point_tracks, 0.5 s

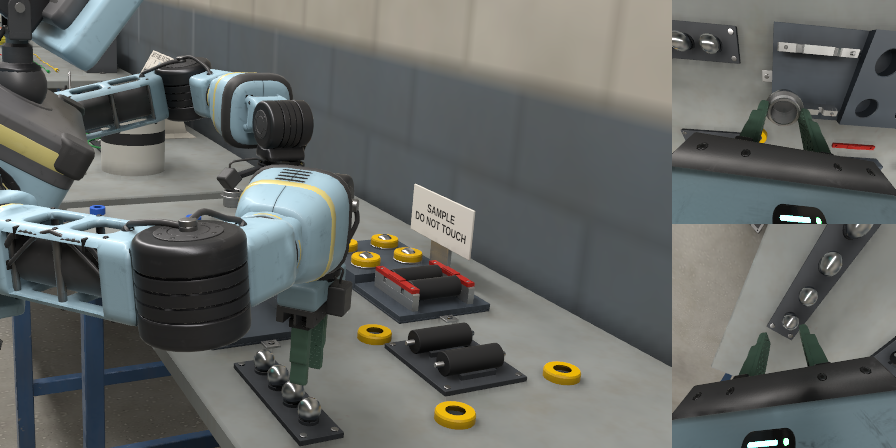R -36 173 1103, -8 96 27, 32 -23 92, 42. L -89 54 1373, -6 96 27, -30 -27 91, 43. Base. Camera 564, 6 -96 -28
0: (312.7, 271.8, 1.070)
1: (296.7, 374.7, 1.074)
2: (314.4, 355.6, 1.131)
10: (279.4, 181.8, 1.340)
11: (271.3, 252.5, 1.401)
12: (281.5, 265.4, 1.344)
base: (0.000, 0.000, 0.000)

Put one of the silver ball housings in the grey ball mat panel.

0: (315.4, 278.6, 1.082)
1: (299.4, 380.3, 1.086)
2: (318.6, 361.4, 1.142)
10: (224.7, 161.6, 1.447)
11: (219.4, 228.9, 1.503)
12: (225.6, 238.2, 1.454)
